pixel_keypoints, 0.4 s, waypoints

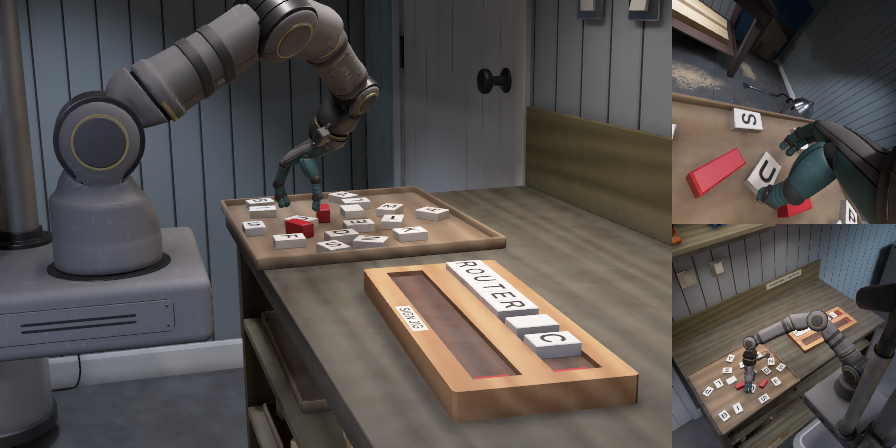R -61 -35 1569, 3 97 22, -81 -11 57, 54, tips 12 6 105, 18 73 105, 4 73 106. Base. Camera 369, -3 -97 -23

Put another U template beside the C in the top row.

R461380503483491502445484504t500500500i500500500m500500500 B500500500
